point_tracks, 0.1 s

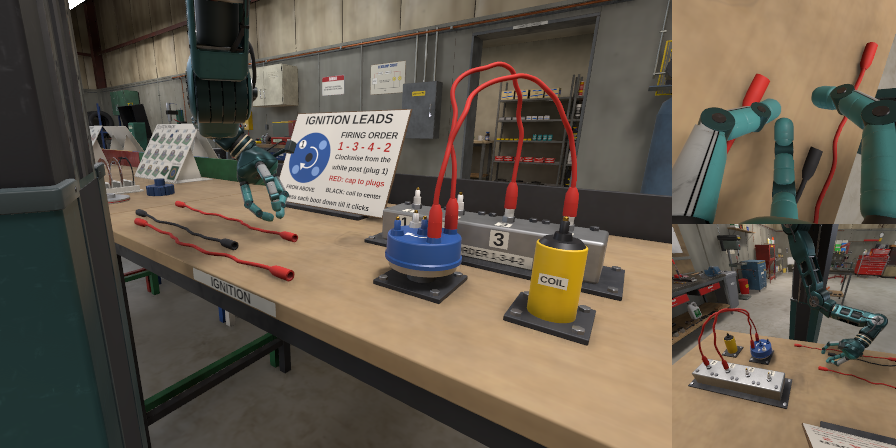R -133 -25 771, 39 88 -27, -65 6 -76, 24, tips 0 -12 153, 32 18 153, -11 6 152. Base. Camera 234, 0 -97 -25
0: (254.4, 164.6, 0.804)
1: (281.0, 210.9, 0.788)
2: (264.8, 211.6, 0.754)
3: (0.000, -0.012, 0.153)
4: (0.032, 0.018, 0.153)
5: (-0.011, 0.006, 0.152)
base: (0.000, 0.000, 0.000)

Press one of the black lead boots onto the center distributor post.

0: (254.4, 164.5, 0.804)
1: (281.1, 210.8, 0.788)
2: (264.9, 211.6, 0.754)
base: (-0.001, 0.000, 0.000)
